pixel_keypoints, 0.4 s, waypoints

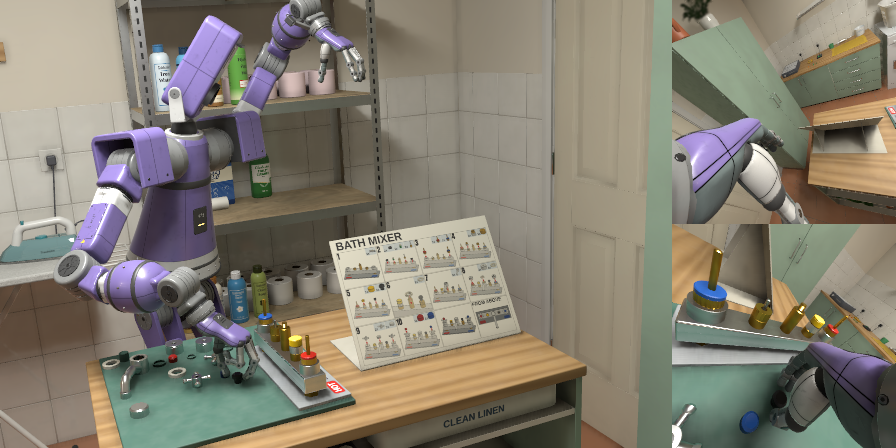R -213 317 1551, 6 97 24, 96 0 -26, 32, tips 15 23 124, 23 70 125, 7 70 125, -10 40 66. L 8 -400 1973, 6 97 24, -84 -8 54, 96, tips 15 12 123, 21 -106 124, 4 -106 125, -13 -107 122. Base. Camera 704, -7 -97 -24

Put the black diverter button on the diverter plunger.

R395643501392720500410722502t500505500i500494500m500493500r500500499 L499214500 B500500500
